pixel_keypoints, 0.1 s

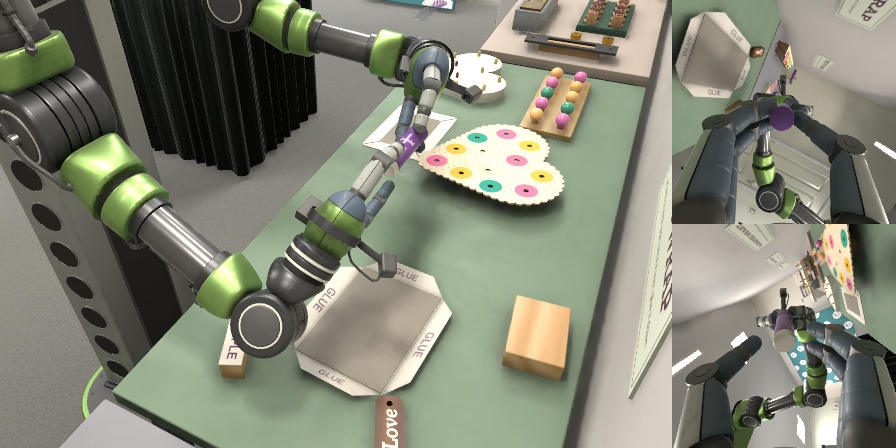R 63 -69 704, 54 -63 56, -22 53 82, 50, tips 0 -34 146, 12 33 147, -12 33 147. L 107 -122 749, -22 81 -55, 20 -52 -83, 16, tips 0 16 145, 12 -16 146, -12 -16 146. Base. Camera 601, -3 -76 -65

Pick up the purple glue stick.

R510488520564382532553419507t500512500i500487500m500488500 L590274500581355509576370492t500485495i500513495m500513495 B500500500
